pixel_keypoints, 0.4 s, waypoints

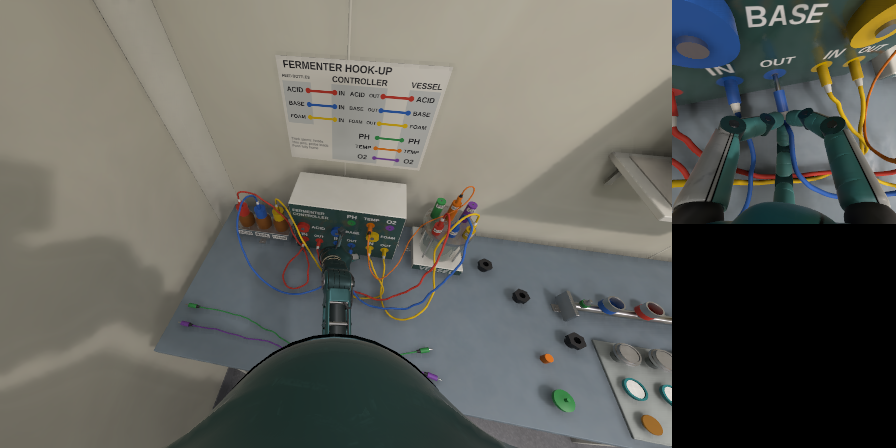R 40 124 864, 37 11 92, 66 66 -35, 5, tips 0 -9 150, 10 6 151, -10 6 150. Base. Camera 815, 0 -62 -79

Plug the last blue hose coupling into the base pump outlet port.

R499552510510545507513549512t500499501i495497498m504498498 B500500500
